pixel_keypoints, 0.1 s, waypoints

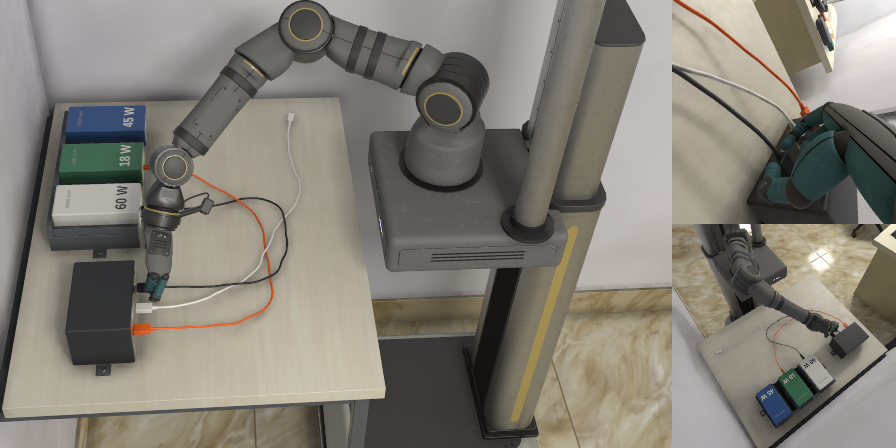R -309 111 1631, -34 69 64, 10 70 -71, 12, tips 16 21 91, 15 54 92, 5 38 53. Base. Camera 1281, 5 -71 -70

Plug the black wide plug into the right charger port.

R337525501320589500321607502t500502500i499501500m500499505 B500500501
